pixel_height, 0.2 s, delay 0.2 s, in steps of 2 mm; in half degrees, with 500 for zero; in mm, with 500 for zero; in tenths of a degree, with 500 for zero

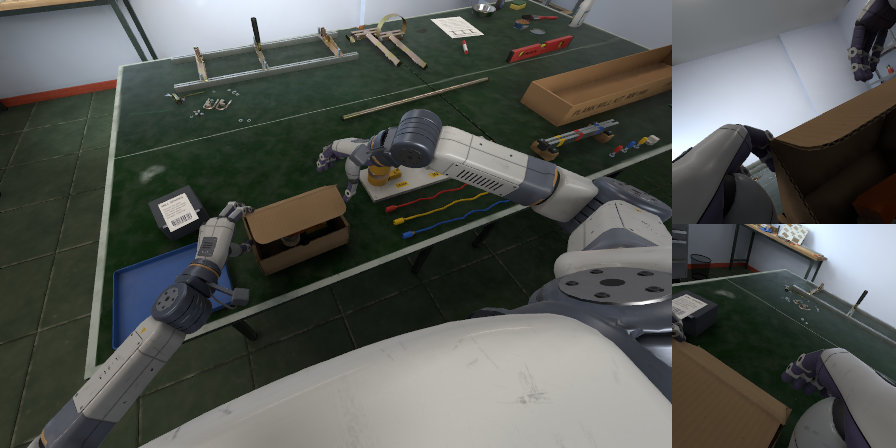R -4 444 430, -32 94 -5, -58 -16 80, 83, tips 15 -3 124, 21 95 125, 4 95 125, -12 96 121, -28 97 106. L -208 521 355, 25 66 71, 3 72 -69, 62, tips 15 -8 124, 24 -86 125, 6 -85 125, -10 -40 66, -21 -39 59. Base. Camera 1425, 0 82 57, 100 0 0

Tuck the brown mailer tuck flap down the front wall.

R309191484482517474501t500500500m500499500r500500500l500500500 L247227451500500500497t501500500i500507500m500500500r500500500l500500499 B500500500
